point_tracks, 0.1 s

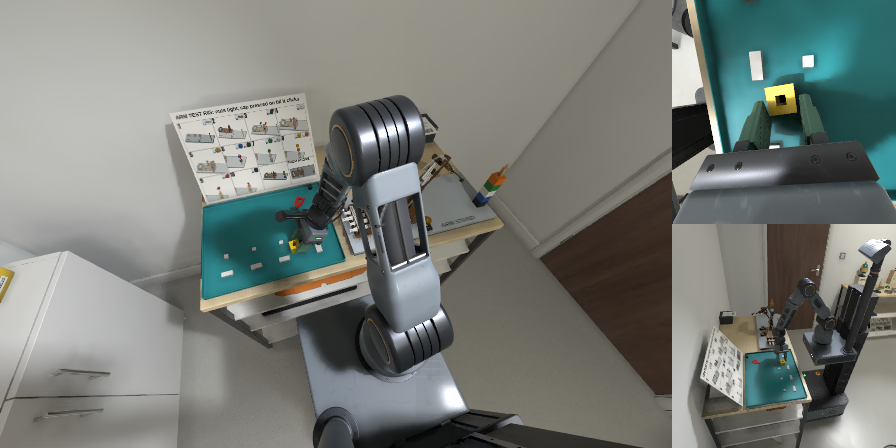R -110 57 753, -49 64 59, -37 -77 52, 37. Base. Camera 682, 0 -57 -82
0: (317.1, 216.1, 0.682)
1: (302.5, 249.1, 0.738)
2: (297.0, 234.2, 0.768)
base: (0.000, 0.000, 0.000)

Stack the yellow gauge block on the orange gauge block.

0: (317.1, 216.7, 0.684)
1: (302.6, 249.5, 0.740)
2: (297.1, 234.6, 0.770)
